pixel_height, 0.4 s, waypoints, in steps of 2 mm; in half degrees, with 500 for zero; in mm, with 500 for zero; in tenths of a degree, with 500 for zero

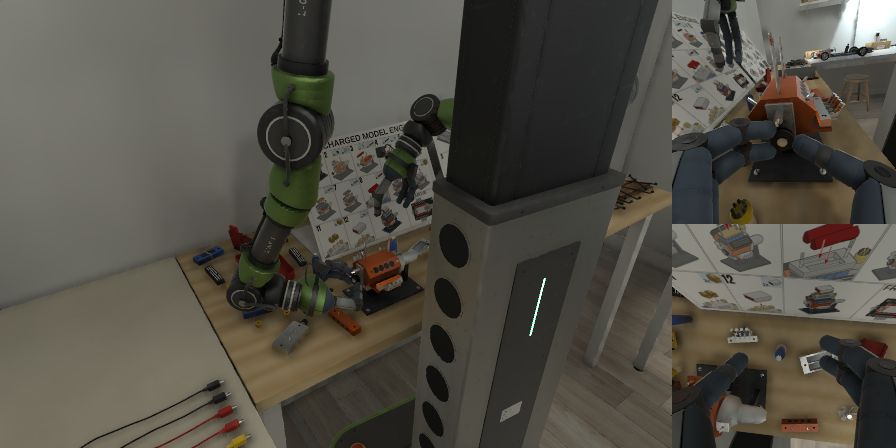R 123 509 979, -15 98 10, 75 5 65, 73, tips 0 -46 145, 12 44 147, -12 44 147. L 29 578 767, 79 15 59, 56 21 -80, 14, tips 0 16 129, 12 -16 130, -12 -14 131. Base. Camera 1421, -1 50 87, 100 3 0

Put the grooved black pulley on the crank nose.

R390204456500500500501t500500500i500500500m500500500 L358278422500500500486t500498499i500502499m500502499 B500500500
